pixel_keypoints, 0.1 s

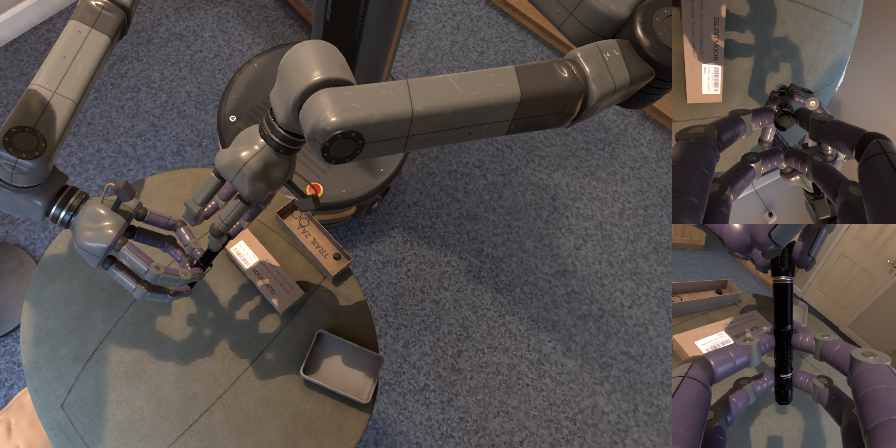R -220 75 809, 81 51 28, -11 60 -79, 11, tips 22 -15 175, 22 15 175, -22 16 175, -22 -18 175. L -173 1 756, -57 60 55, -40 38 -83, 16, tips 22 18 176, 22 -17 176, -22 -8 172, -22 10 173. Camera 894, 10 -38 -92

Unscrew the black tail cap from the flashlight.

R282513499357566494353579505t500525487i501465480m501462478r501535482 L417422488373512498377498480t500490496i500512496m500503500r500497499
